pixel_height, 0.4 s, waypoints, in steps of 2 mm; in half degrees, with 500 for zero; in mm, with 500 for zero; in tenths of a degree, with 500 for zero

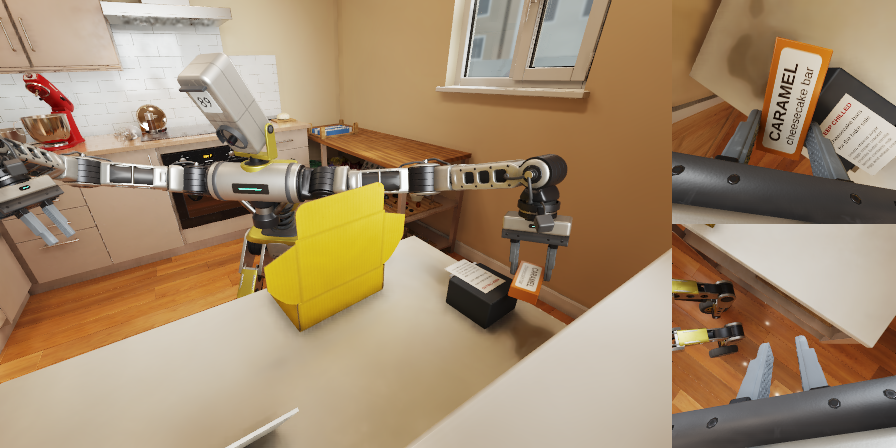R -603 295 565, 46 88 -11, -23 -1 -97, 26. L 396 391 521, 5 99 -16, -78 14 61, 49. Base. Camera 1309, -2 45 89, 100 3 0

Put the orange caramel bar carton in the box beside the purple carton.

R058234507 L530269459500501500490 B488499594
